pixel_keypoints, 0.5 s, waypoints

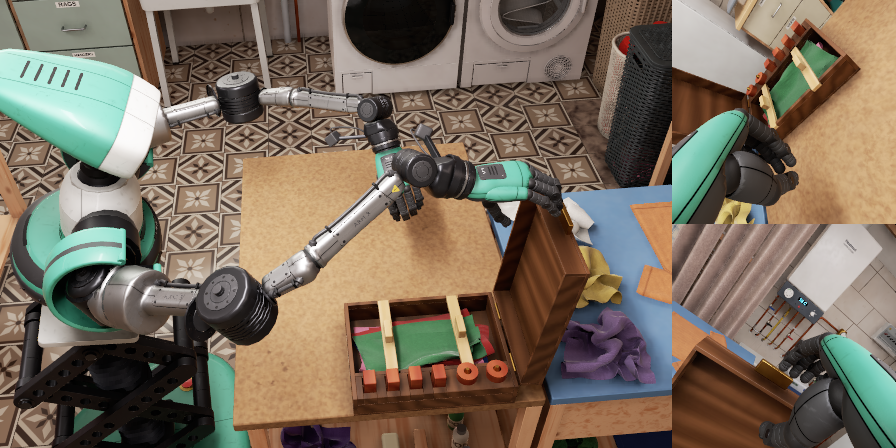R 305 -23 1133, 53 59 61, 84 -42 -33, 60, tips 15 9 124, 21 84 126, 4 84 125, -12 85 121, -28 87 109. L 132 -25 1495, 28 71 65, -11 -65 75, 4, tips 15 -38 125, 21 -56 125, 4 -56 125, -12 -57 121, -27 -59 109. Base. Camera 1171, -4 -72 -70

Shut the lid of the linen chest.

R667407501674494501720462501t500500500i500500500m500500500r500500500l500500500 L548417500560475501562488498t500500500i500500500m500500500r500500500l500500500 B500500500
